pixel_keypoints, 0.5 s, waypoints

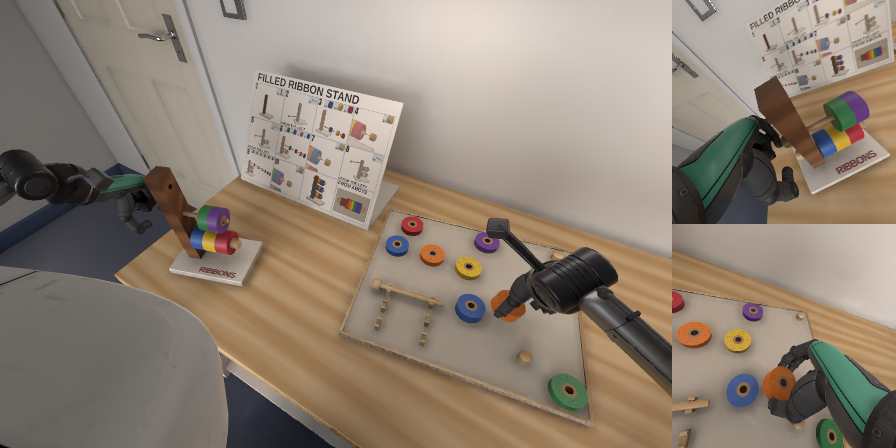R 308 140 579, -18 64 75, 78 -36 50, 44, tips 15 17 124, 24 75 125, 6 76 125, -10 41 57, -21 40 52. L -365 -9 669, 22 70 68, -24 71 -66, 19, tips 17 -23 106, 17 -71 107, 7 -44 74, -10 -40 66, -21 -39 59. Base. Camera 601, -4 -69 -72

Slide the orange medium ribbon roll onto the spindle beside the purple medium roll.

R657539542594589526608576526t500517497i499491498m500491498r500501499l500500500 L283422499315504496329481502t500501500i500500501m500500500r500500499l500500500 B500500500
